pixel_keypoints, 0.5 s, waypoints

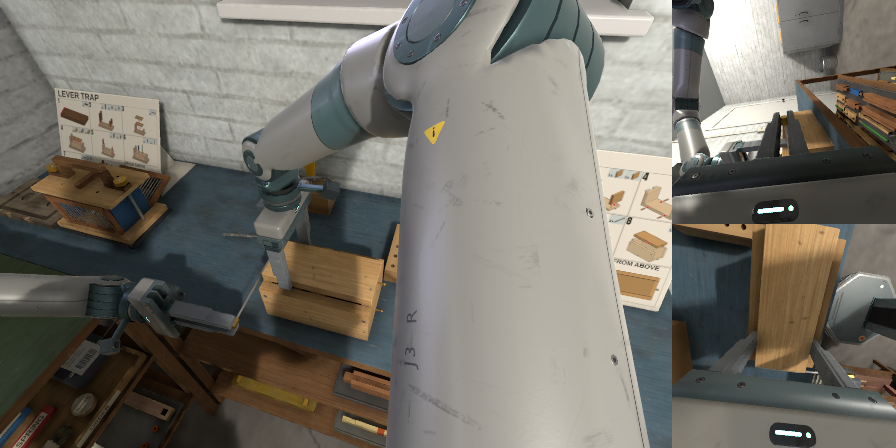R -82 77 673, 4 71 70, -30 68 -67, 94. L -193 180 598, 97 15 -21, 4 71 70, 12. Base. Camera 636, -4 -71 -70

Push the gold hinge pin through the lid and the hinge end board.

R451498511469532505449591516 L341617516399641509396632524 B500500500
